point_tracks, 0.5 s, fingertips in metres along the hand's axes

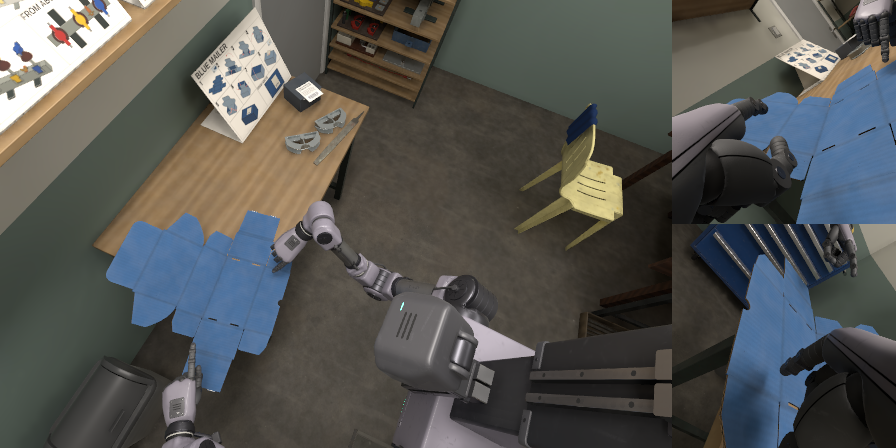R -176 105 1124, -43 23 87, -56 69 -46, 71, tips 15 -12 123, 26 103 125, 5 44 74, -11 40 66, -27 38 60. L -388 420 929, -20 -6 98, 13 99 9, 0, tips 33 -78 96, 30 -143 97, 5 -40 64, -11 -38 58, -27 -36 55. Base. Camera 1940, 10 -42 -90
0: (293.8, 248.6, 1.020)
1: (290.4, 244.8, 1.145)
2: (273.2, 264.9, 1.103)
3 thumb: (0.015, -0.012, 0.123)
4 index: (0.026, 0.103, 0.125)
5 middle: (0.005, 0.044, 0.074)
6 ring: (-0.011, 0.040, 0.066)
7 little: (-0.027, 0.038, 0.060)
10: (183.4, 400.9, 0.812)
11: (194.4, 379.1, 0.930)
12: (193.2, 372.2, 0.929)
13 thumb: (0.033, -0.078, 0.096)
14 index: (0.030, -0.143, 0.097)
15 middle: (0.005, -0.040, 0.064)
16 ring: (-0.011, -0.038, 0.058)
17 little: (-0.027, -0.036, 0.055)
base: (0.000, 0.000, 0.000)

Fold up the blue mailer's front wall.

0: (245.7, 249.7, 0.981)
1: (255.4, 251.3, 1.109)
2: (238.7, 274.1, 1.067)
4 index: (0.026, 0.105, 0.125)
6 ring: (-0.012, 0.040, 0.066)
7 little: (-0.027, 0.038, 0.059)
10: (183.5, 401.0, 0.812)
11: (194.6, 379.1, 0.931)
12: (193.4, 372.2, 0.929)
14 index: (0.030, -0.144, 0.096)
17 little: (-0.026, -0.036, 0.055)
